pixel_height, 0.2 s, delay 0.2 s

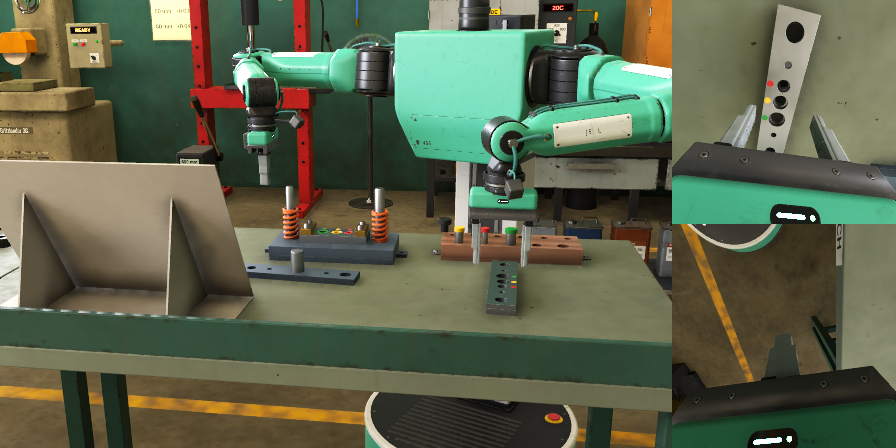R -177 383 1784, 0 100 0, -17 0 -98, 0. L 281 414 1252, 0 100 -1, -98 0 21, 70. Base. Camera 474, 0 27 96, 100 2 0

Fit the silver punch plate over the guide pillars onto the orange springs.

R264179091500500500500 L504266046500503500500 B500500500
